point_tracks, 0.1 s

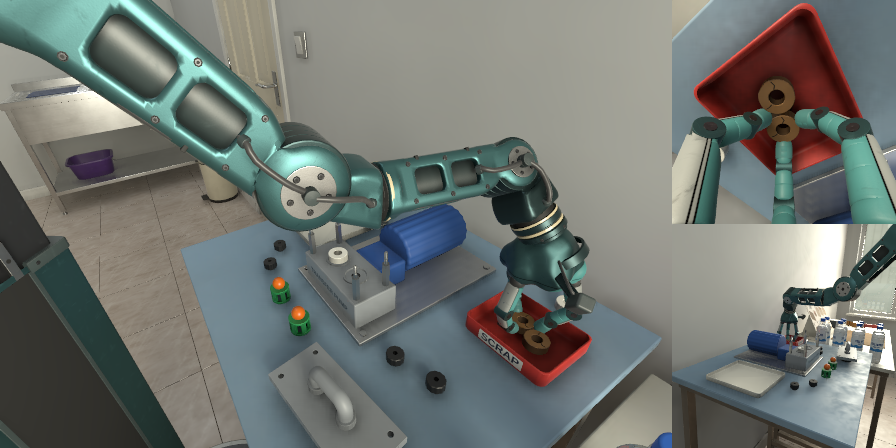R 283 143 519, 7 85 52, -84 -23 49, 29, tips 0 -23 152, 19 11 152, -20 12 152. Base. Camera 435, -6 -85 -52
0: (541.6, 253.8, 0.457)
1: (540.3, 323.5, 0.507)
2: (504.6, 311.6, 0.531)
3: (0.000, -0.023, 0.152)
4: (0.019, 0.011, 0.152)
5: (-0.020, 0.012, 0.152)
base: (0.000, 0.000, 0.000)

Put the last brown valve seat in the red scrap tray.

0: (541.5, 253.8, 0.456)
1: (540.7, 323.6, 0.507)
2: (504.1, 311.5, 0.531)
3: (0.000, -0.024, 0.152)
4: (0.020, 0.012, 0.152)
5: (-0.022, 0.012, 0.152)
